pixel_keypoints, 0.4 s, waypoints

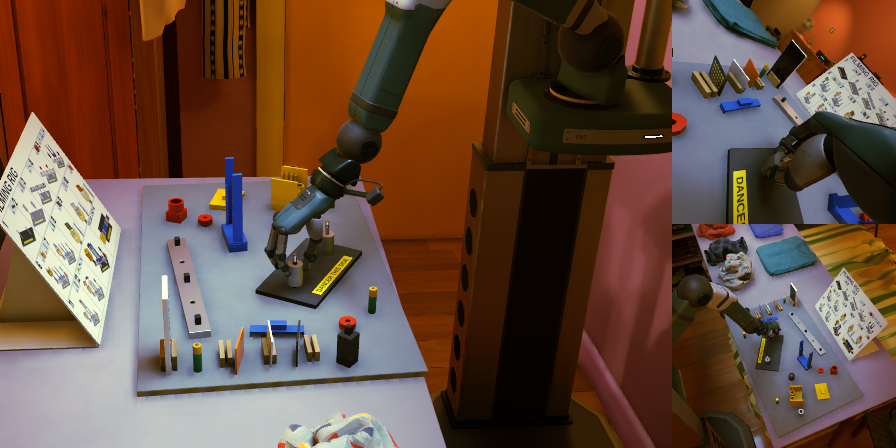R -68 70 1642, -5 89 46, -90 16 -40, 16, tips 18 31 124, 22 64 125, 4 62 126. Base. Camera 885, 4 -89 -46

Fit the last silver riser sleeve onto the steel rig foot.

R458482497462574495450577499t500525490i498483494m501490495 B500500499
